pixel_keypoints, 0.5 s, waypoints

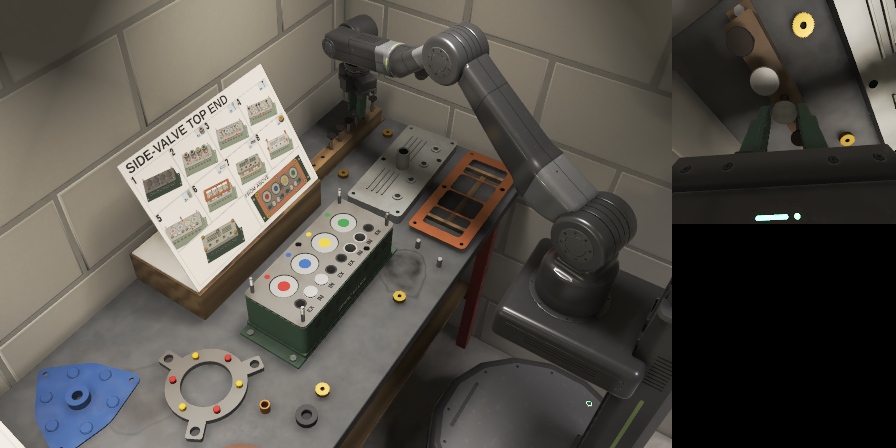R 55 -303 1763, 0 70 71, 53 60 -60, 29. Base. Camera 1149, 0 -70 -71

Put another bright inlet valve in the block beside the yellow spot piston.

R521260491517317487522323497 B500500500
